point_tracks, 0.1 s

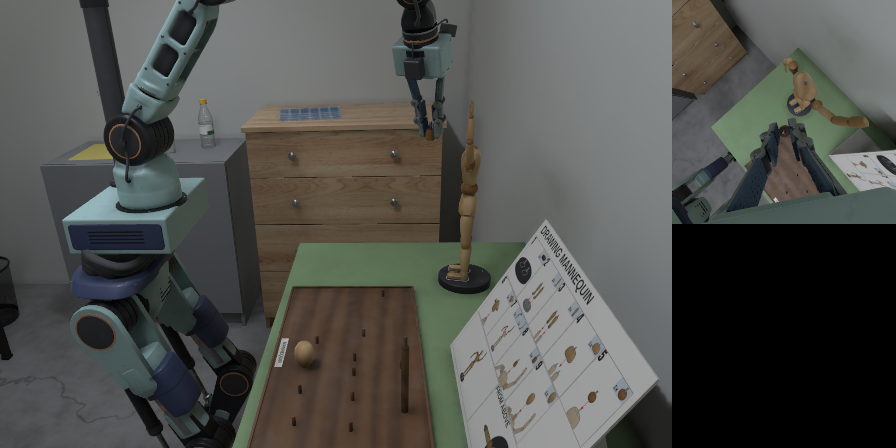R 191 -197 1104, 21 75 63, 85 18 -49, 18. Base. Camera 630, -4 -92 -38
0: (423.5, 70.3, 1.028)
1: (420.9, 124.4, 1.113)
2: (438.6, 126.1, 1.094)
base: (0.000, 0.000, 0.000)

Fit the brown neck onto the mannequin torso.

0: (447.5, 62.4, 1.039)
1: (447.1, 116.7, 1.121)
2: (456.5, 117.6, 1.111)
